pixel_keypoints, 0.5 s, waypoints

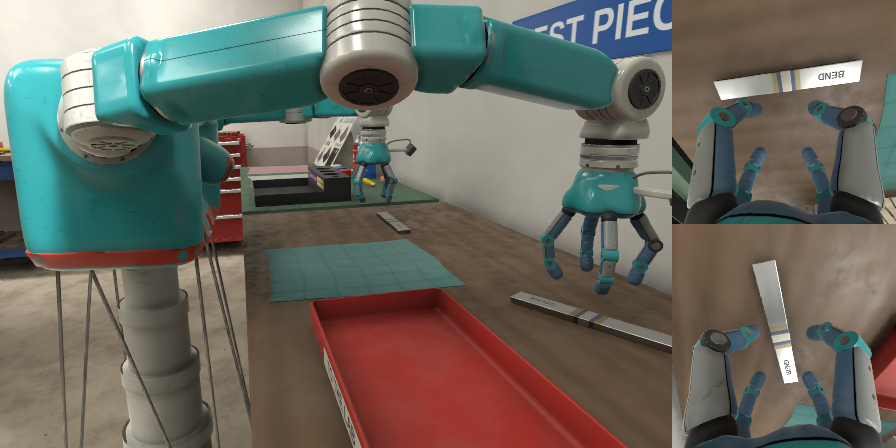R 315 59 572, 1 97 23, -96 -6 29, 69, tips 0 -42 123, 40 0 123, 0 40 123, -40 0 123. L 90 -69 1123, 2 97 23, 73 15 -67, 69, tips 0 42 123, 40 0 123, 0 -40 123, -40 0 123. Base. Camera 267, -3 -97 -23

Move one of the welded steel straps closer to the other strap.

R788435475819585488735583462t500500500i502500500m500502500r498500500 L537385497555463498521458496t500500500i503500500m500497500r497500500 B500500500
